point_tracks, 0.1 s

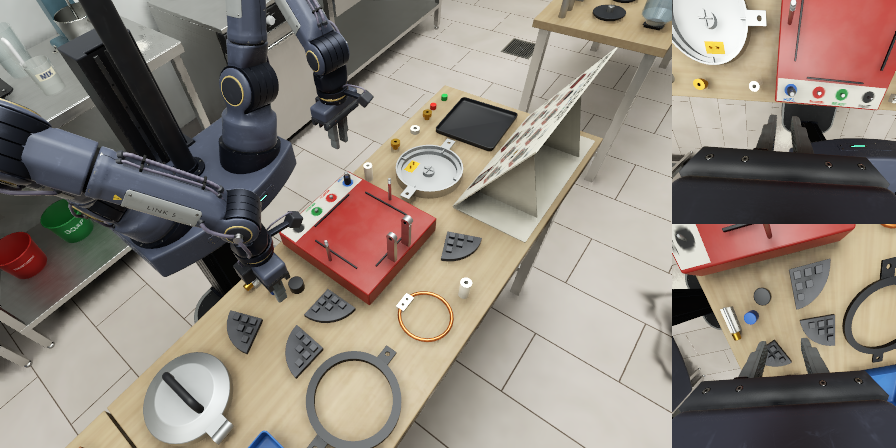R -127 125 843, 12 61 78, 66 54 -52, 48. L 8 -204 1024, 11 63 77, -65 63 -42, 20. Base. Camera 1692, -12 -61 -78
0: (255.6, 251.8, 0.749)
1: (261.7, 275.2, 0.861)
2: (281.6, 296.2, 0.825)
10: (332.6, 96.6, 0.932)
11: (333.0, 143.7, 1.016)
12: (343.7, 134.6, 1.033)
base: (0.000, 0.000, 0.000)

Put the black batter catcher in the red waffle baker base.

0: (254.8, 248.8, 0.795)
1: (259.4, 272.4, 0.905)
2: (280.7, 290.0, 0.872)
10: (353.2, 95.6, 0.953)
11: (352.0, 141.8, 1.037)
12: (362.1, 132.9, 1.054)
